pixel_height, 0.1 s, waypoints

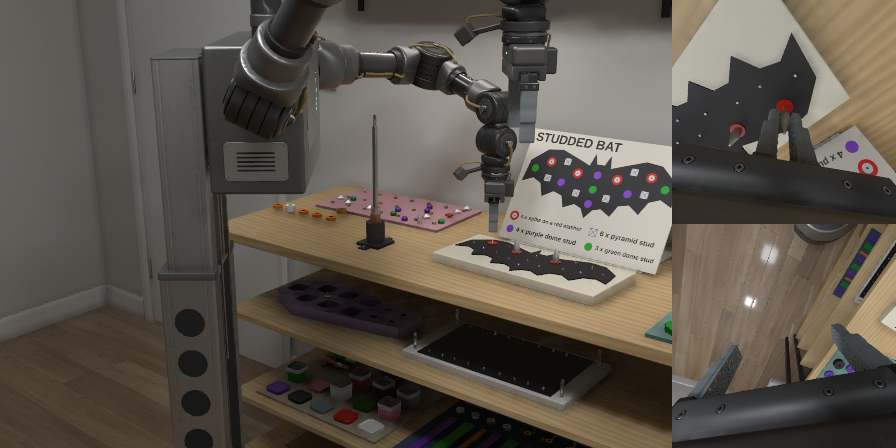R 266 228 1217, 0 100 0, 6 0 100, 110. L 367 605 1935, 0 100 0, 17 0 99, 13. Base. Camera 679, -1 29 96, 100 2 0

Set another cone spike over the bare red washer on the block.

R520126450 L492232057500500500487 B500500500
